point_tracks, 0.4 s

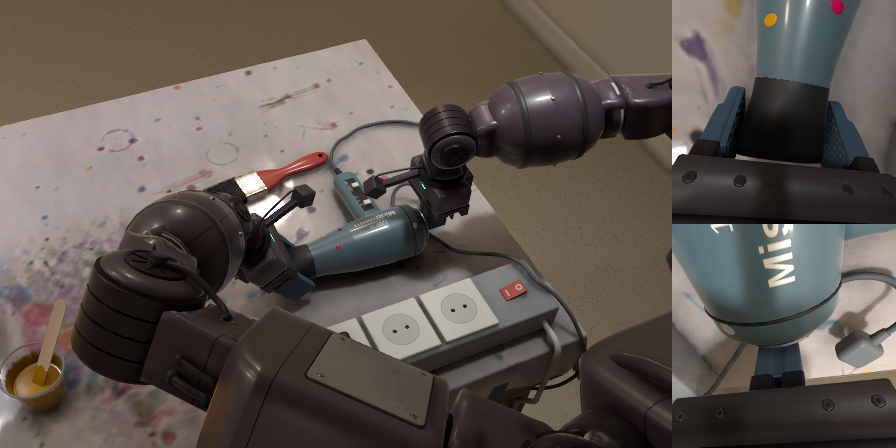R 149 -7 1184, -2 65 76, -40 -71 59, 0. L -66 68 1135, 50 38 78, 39 70 -59, 63. Camera 936, 3 -65 -76
0: (441.9, 163.3, 1.093)
1: (434.9, 222.9, 1.178)
2: (428.8, 213.8, 1.190)
10: (241.9, 239.8, 1.042)
11: (300.4, 290.5, 1.110)
12: (280.2, 248.8, 1.160)

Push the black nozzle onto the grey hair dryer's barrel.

0: (442.0, 163.3, 1.093)
1: (435.1, 223.0, 1.178)
2: (428.8, 213.7, 1.190)
10: (241.3, 240.4, 1.041)
11: (302.7, 296.3, 1.104)
12: (276.8, 244.2, 1.166)
